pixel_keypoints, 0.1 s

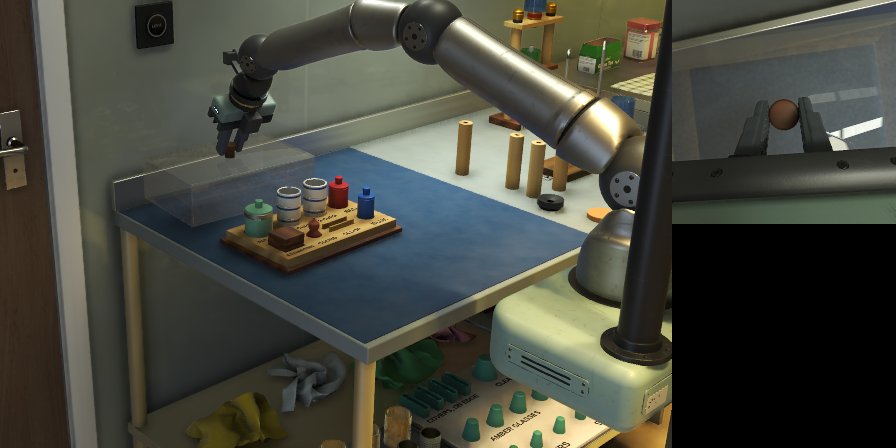R -200 -147 1940, -31 63 71, 81 -21 55, 26. Camera 738, 3 -92 -39

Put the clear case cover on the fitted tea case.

R413286489388359490405354488
